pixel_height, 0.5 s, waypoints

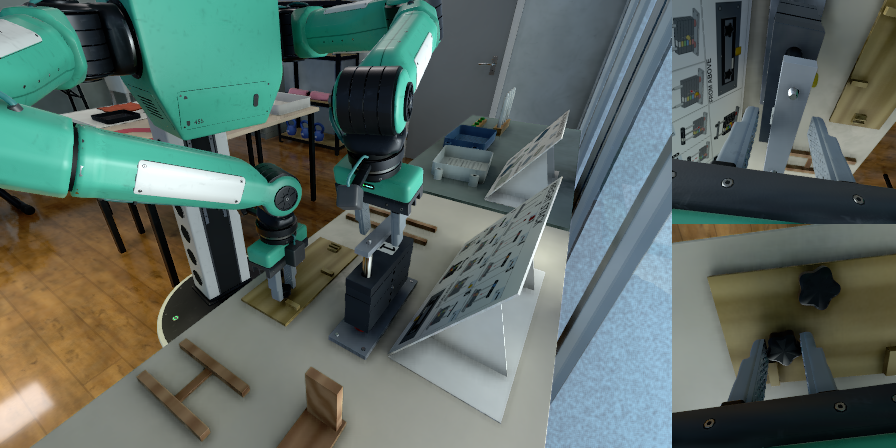R -96 436 471, 1 100 0, 50 0 87, 29. L 72 276 427, 15 96 22, -83 0 56, 45. Base. Camera 462, 0 53 85, 100 -1 0

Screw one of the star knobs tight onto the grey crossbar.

R282281040500499501491 L383197231 B500500500
